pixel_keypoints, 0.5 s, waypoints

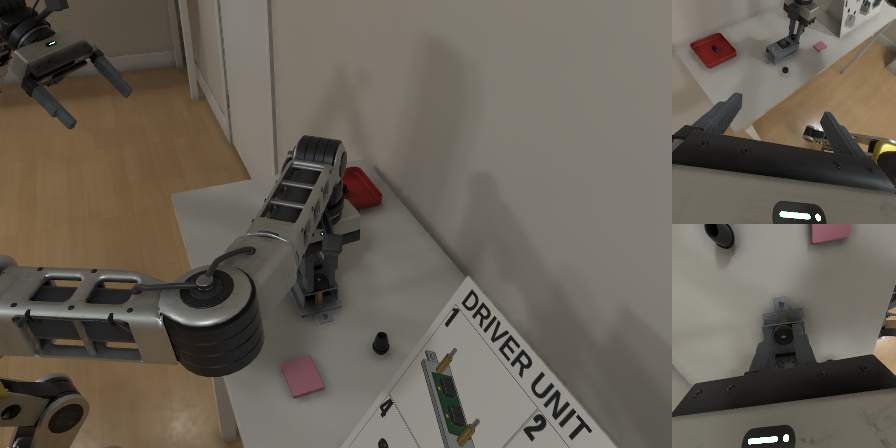R -26 84 882, -2 80 59, -90 25 -37, 25. L -383 -193 923, 68 72 12, -46 56 -69, 110. Camera 1450, 2 -80 -59

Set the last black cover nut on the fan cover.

R482486500498571504466589496 L207235500
